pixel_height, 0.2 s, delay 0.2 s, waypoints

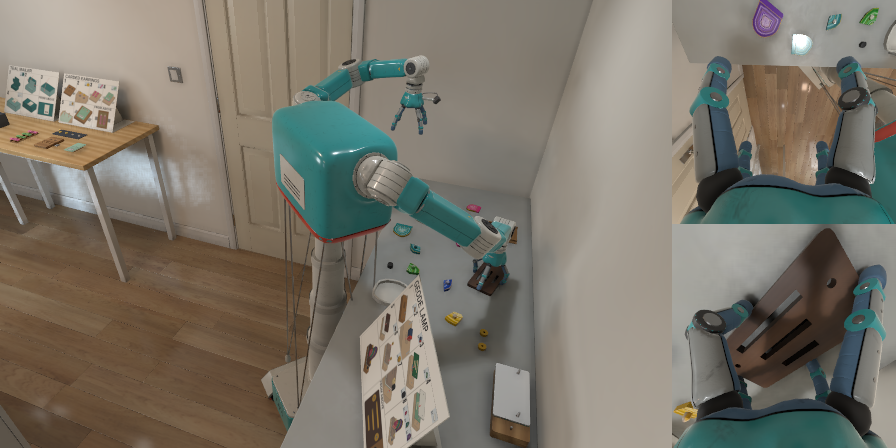R 579 1045 1187, 0 100 0, 78 0 -62, 85, tips 0 -50 123, 89 0 115, 0 49 123, -89 0 115. L 291 619 1558, 0 100 0, 45 0 -89, 126, tips 0 73 123, 73 0 123, 0 -73 123, -73 0 123. Base. Camera 1058, 1 57 82, 100 -2 0

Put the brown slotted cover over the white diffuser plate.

R489270039500500500486t500508499i496500503m500489499r503500502 L409124438500500500500 B500500500
